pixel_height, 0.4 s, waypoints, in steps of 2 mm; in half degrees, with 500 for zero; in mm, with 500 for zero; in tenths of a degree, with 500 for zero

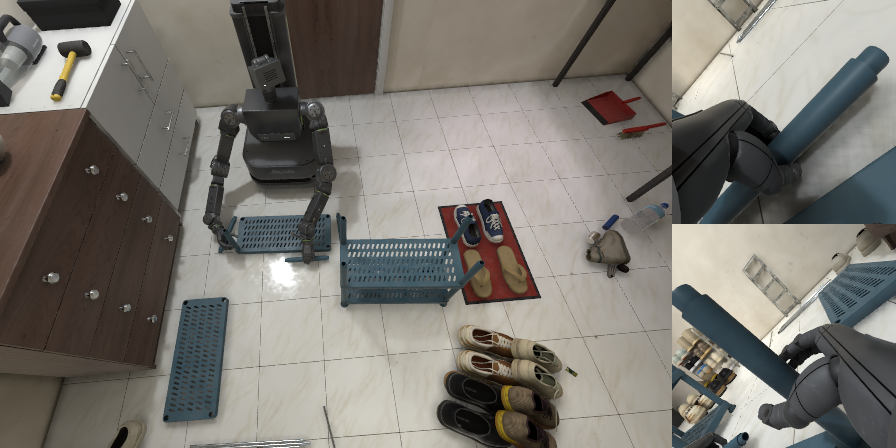R -570 1423 702, 97 0 -24, -24 0 -97, 45, tips 13 11 104, 20 68 105, 5 69 105, -8 33 55, -18 33 50. L -201 1545 642, 0 100 -7, -2 7 100, 4, tips 13 -28 103, 16 -47 105, 5 -41 104, -8 -36 47, -18 -35 42. Base. Camera 1559, -3 87 49, 100 3 0

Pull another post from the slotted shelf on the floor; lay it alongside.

R233240068500500500487t500506500i500492500m500492500r500500500l500500500 L306259008500500500514t500510500i500490500m500485500r500501503l501500500 B500500500
